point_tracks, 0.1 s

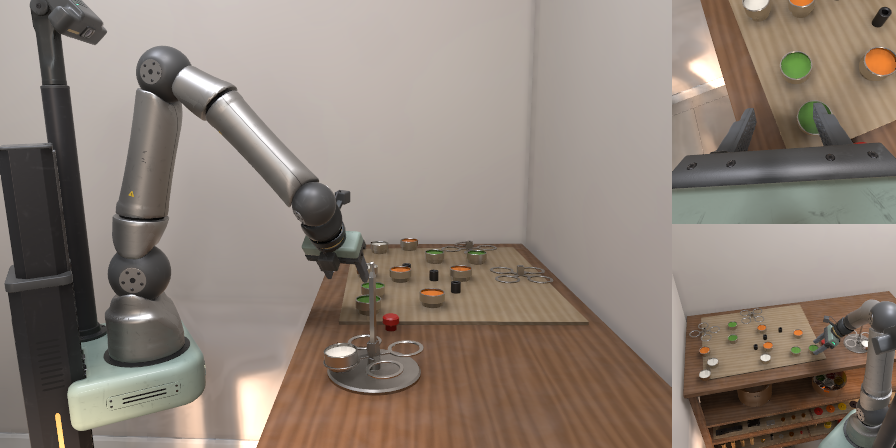R 22 102 1118, 27 61 74, 92 5 -38, 68. Base. Camera 406, -3 -98 -19
0: (329.4, 238.2, 1.029)
1: (326.1, 271.0, 1.135)
2: (365.8, 274.6, 1.102)
base: (0.000, 0.000, 0.000)

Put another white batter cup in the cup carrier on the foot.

0: (333.8, 230.5, 1.088)
1: (328.5, 263.0, 1.192)
2: (366.8, 265.5, 1.163)
